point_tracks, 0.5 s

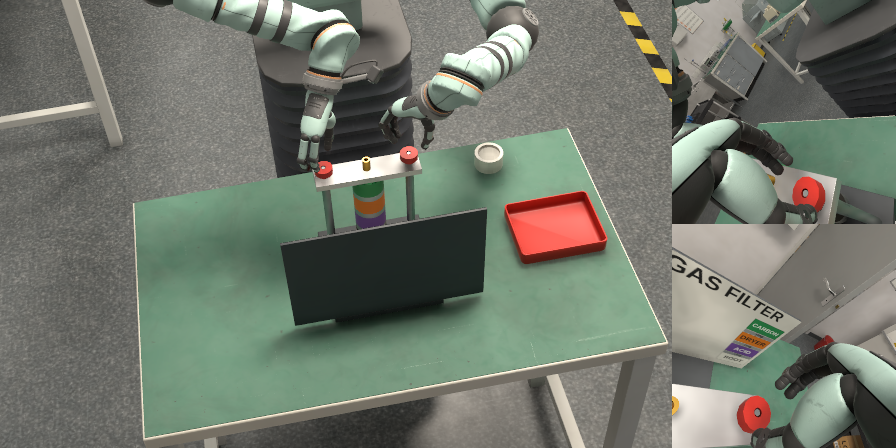R -26 -116 1749, 7 66 75, -44 69 -57, 40, tips 12 13 104, 18 66 105, 3 66 105. L 127 -145 1757, 8 66 75, 88 31 -36, 40, tips 12 -13 104, 18 -66 105, 4 -66 105. Base. Camera 1479, -8 -66 -75
0: (313.5, 102.0, 1.659)
1: (327.7, 143.4, 1.766)
2: (311.6, 166.6, 1.732)
3: (0.012, 0.013, 0.104)
4: (0.018, 0.066, 0.105)
5: (0.003, 0.066, 0.105)
10: (407.7, 84.9, 1.667)
11: (425.4, 143.1, 1.746)
12: (393.3, 133.2, 1.768)
13: (0.012, -0.013, 0.104)
14: (0.018, -0.066, 0.105)
15: (0.004, -0.066, 0.105)
base: (0.000, 0.000, 0.000)

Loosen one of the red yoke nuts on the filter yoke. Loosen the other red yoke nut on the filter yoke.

0: (315.5, 115.3, 1.682)
1: (327.7, 158.6, 1.784)
2: (316.0, 175.5, 1.758)
3: (0.013, 0.019, 0.104)
4: (0.018, 0.057, 0.105)
5: (0.004, 0.056, 0.105)
10: (406.6, 99.9, 1.690)
11: (419.9, 156.0, 1.771)
12: (397.2, 148.0, 1.788)
13: (0.012, -0.019, 0.104)
14: (0.018, -0.057, 0.105)
15: (0.004, -0.056, 0.105)
